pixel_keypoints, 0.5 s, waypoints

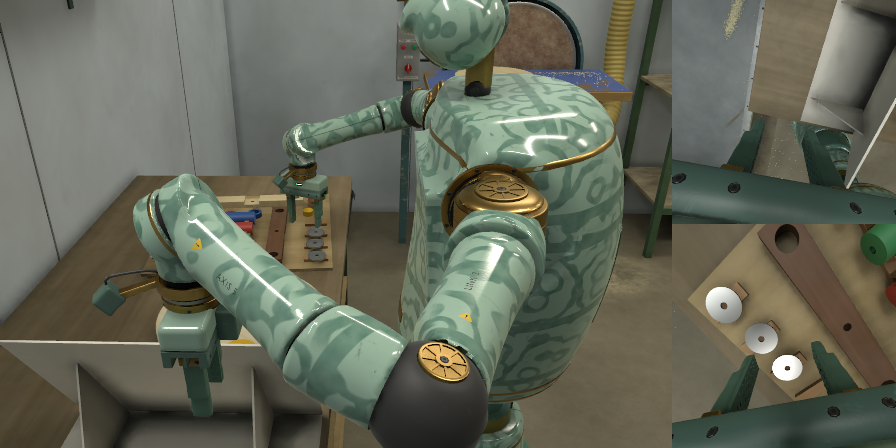R -78 -11 1569, 2 89 45, -91 -18 39, 62. L -143 184 694, 3 90 44, 5 -45 89, 44. Base. Camera 769, -2 -89 -45

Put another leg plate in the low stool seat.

R477417523493484524465478520 L358609500 B500500500
